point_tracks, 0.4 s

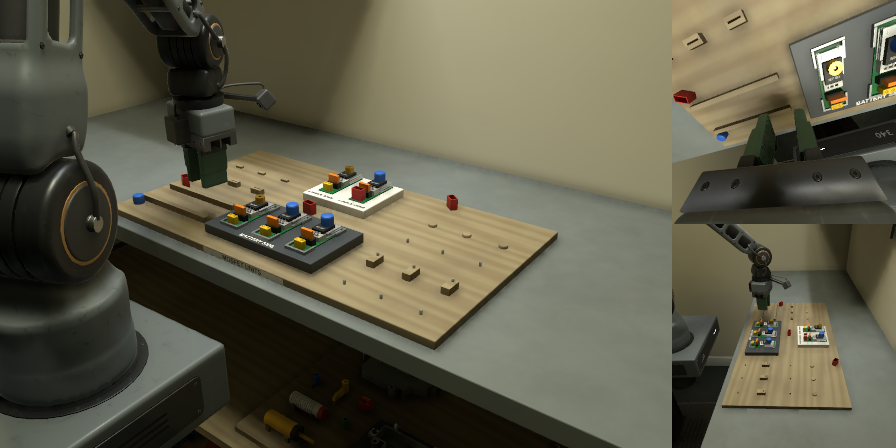R -187 -73 957, 3 90 43, 66 31 -69, 27. Base. Camera 426, -2 -90 -43
0: (196.5, 90.9, 0.906)
1: (197.9, 168.7, 0.974)
2: (214.9, 177.0, 0.941)
base: (0.000, 0.000, 0.000)

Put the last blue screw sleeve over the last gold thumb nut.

0: (132.9, 96.1, 0.950)
1: (136.3, 170.5, 1.016)
2: (154.1, 177.6, 0.988)
